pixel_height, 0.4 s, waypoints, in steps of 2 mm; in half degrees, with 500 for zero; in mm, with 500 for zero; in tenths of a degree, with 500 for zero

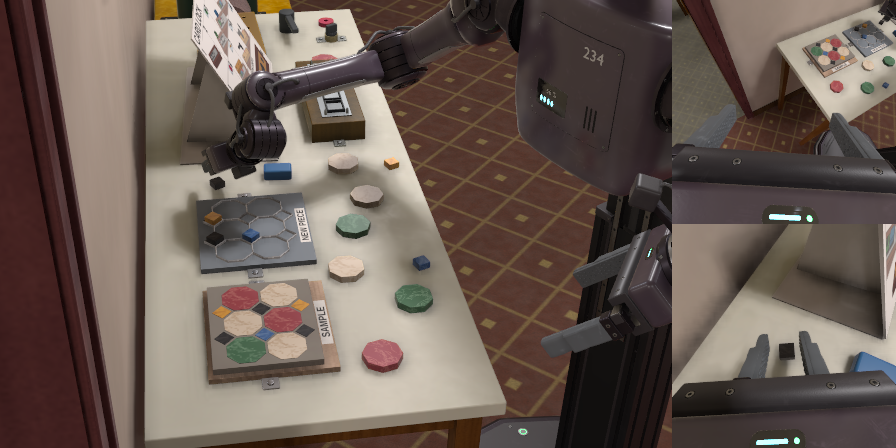R -218 1012 1657, -46 62 64, 81 0 58, 35. L 242 671 816, -66 68 32, 43 -1 90, 110. Base. Camera 1920, 0 57 82, 100 0 0

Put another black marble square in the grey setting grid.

R215165448500501501500 L571308624 B500500500
